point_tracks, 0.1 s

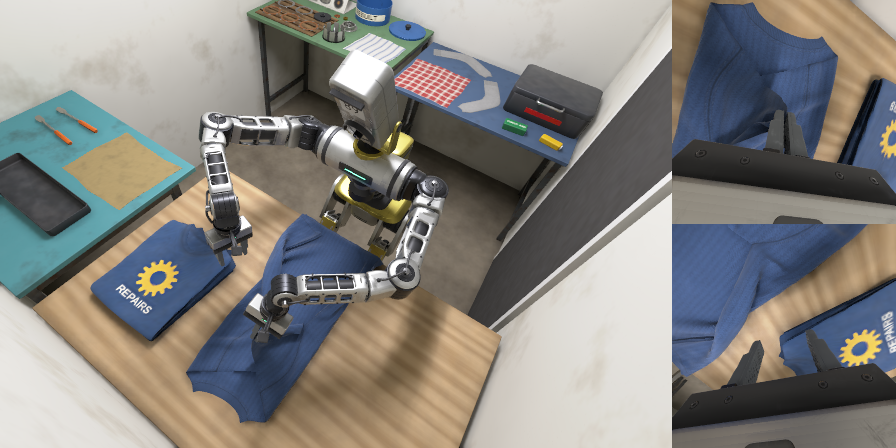R -292 89 1015, -12 64 76, -78 41 -47, 60. L -211 296 953, -44 68 59, -83 -55 2, 4. Base. Camera 1841, 8 -59 -80
0: (227.4, 227.9, 0.924)
1: (244.5, 248.2, 1.034)
2: (218.8, 261.0, 0.996)
10: (270.7, 309.9, 0.883)
11: (252.1, 331.7, 0.954)
12: (259.5, 336.8, 0.953)
base: (0.000, 0.000, 0.000)

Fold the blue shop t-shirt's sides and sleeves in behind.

0: (227.4, 227.8, 0.924)
1: (244.5, 248.2, 1.034)
2: (218.8, 261.0, 0.996)
10: (268.2, 311.2, 0.900)
11: (249.2, 332.1, 0.970)
12: (257.3, 337.6, 0.970)
